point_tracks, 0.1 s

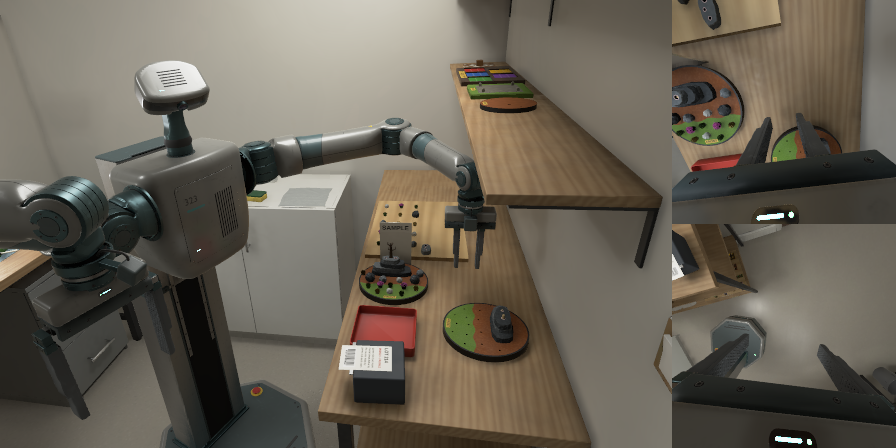R -303 217 642, 6 89 44, -55 40 -73, 128. L 367 109 1247, 7 90 44, 98 3 -21, 45. Base. Camera 780, -6 -90 -44
0: (100.9, 305.7, 0.589)
1: (167.9, 342.5, 0.696)
2: (75.4, 409.3, 0.588)
10: (468.3, 223.5, 1.195)
11: (477.7, 262.4, 1.240)
12: (453.6, 261.2, 1.254)
base: (0.000, 0.000, 0.000)

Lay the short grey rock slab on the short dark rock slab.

0: (101.1, 305.3, 0.589)
1: (168.0, 342.3, 0.696)
2: (75.5, 409.0, 0.588)
10: (454.0, 216.5, 1.267)
11: (462.9, 253.4, 1.314)
12: (440.4, 252.3, 1.327)
